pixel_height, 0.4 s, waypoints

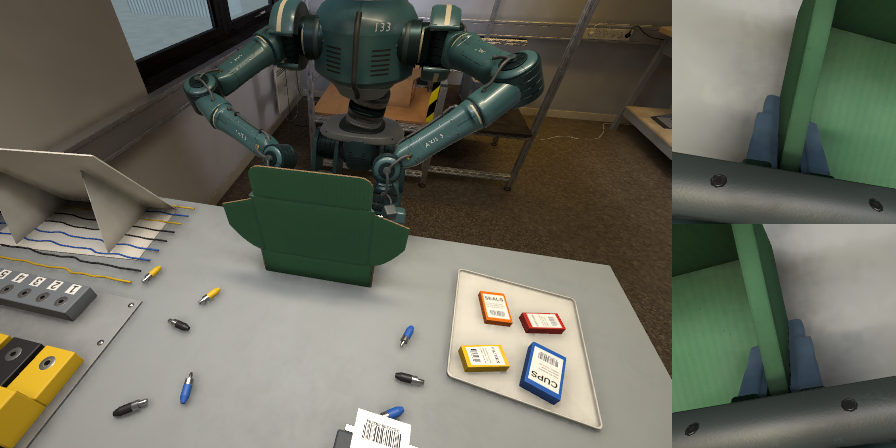R -145 560 540, -9 90 -42, -98 0 21, 10. L 91 561 498, -9 91 -41, -98 -1 20, 9. Base. Camera 581, 0 68 74, 100 0 0

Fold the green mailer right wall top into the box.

R277248001500499499512 L373258009499500501513 B500500500
